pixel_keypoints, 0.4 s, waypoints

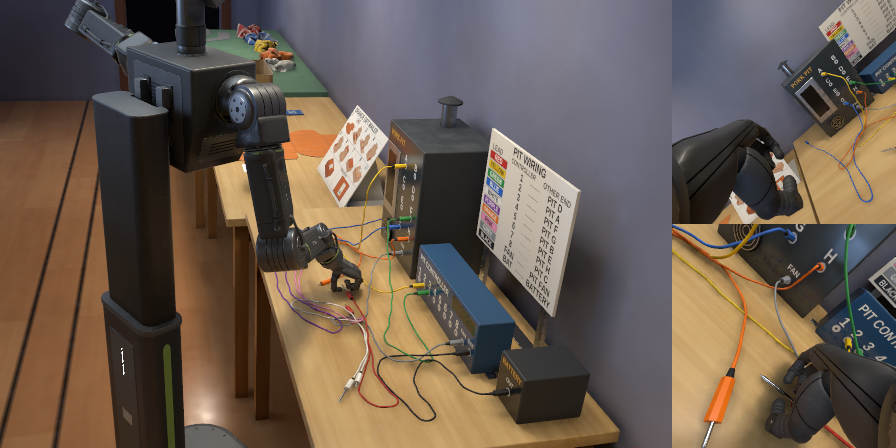R 27 184 1976, -6 90 43, 95 -8 30, 12, tips 15 22 90, 15 57 92, 5 37 62, -8 33 54, -18 33 48. L -282 -298 2137, 28 84 47, -93 35 -8, 13, tips 14 -22 90, 14 -58 92, 5 -37 62, -8 -34 55, -18 -33 50. Base. Camera 994, 5 -91 -42

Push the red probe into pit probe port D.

R522549458507597474521596475t500499500i500500500m500500500r500500501l501500501 L389291500397351500410343500t500500500i500500500m500500500r500500500l500500500
